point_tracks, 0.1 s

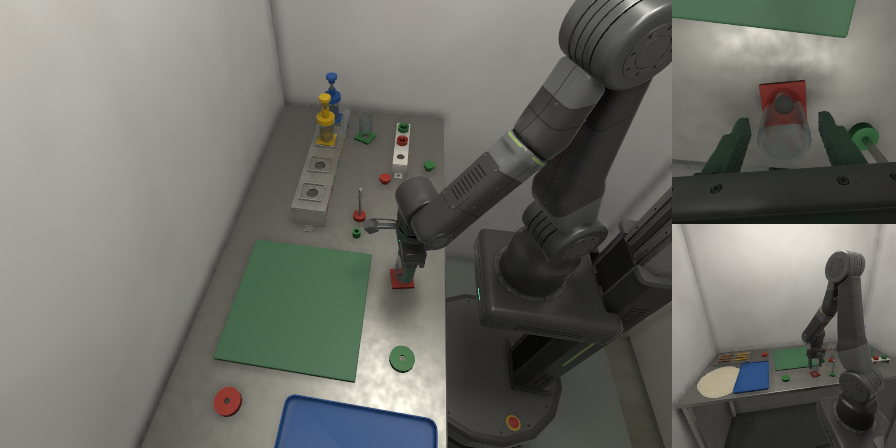R 162 95 886, 2 62 78, -3 -78 62, 64. Base. Camera 824, -2 -62 -78
0: (411.1, 233.0, 0.792)
1: (406.8, 279.4, 0.860)
2: (401.7, 248.9, 0.912)
base: (0.000, 0.000, 0.000)

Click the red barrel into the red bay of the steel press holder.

0: (411.0, 232.9, 0.791)
1: (405.4, 271.7, 0.872)
2: (402.7, 255.8, 0.899)
